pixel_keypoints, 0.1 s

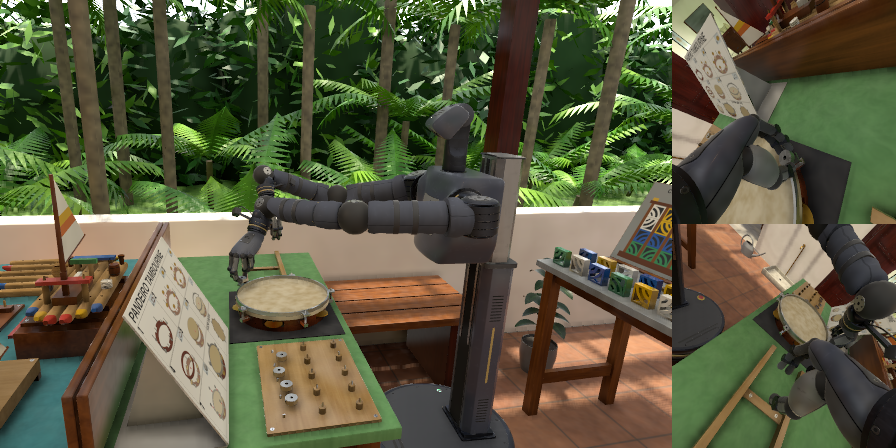R -219 36 1577, -4 96 26, 36 26 -89, 38, tips 15 20 124, 24 73 125, 6 73 125, -10 40 66, -22 39 59. L -283 157 1327, -4 96 26, 45 -21 87, 16, tips 15 -31 124, 24 -61 124, 6 -64 125, -10 -43 56, -22 -42 51. Base. Camera 581, 4 -96 -26

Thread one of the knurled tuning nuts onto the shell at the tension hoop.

R438464500436511497440516503t500500500i500499500m500500500r500500500l500500500 L405521501408577496403579506t501491497i499503499m500505498r500500500l500500500 B500500500
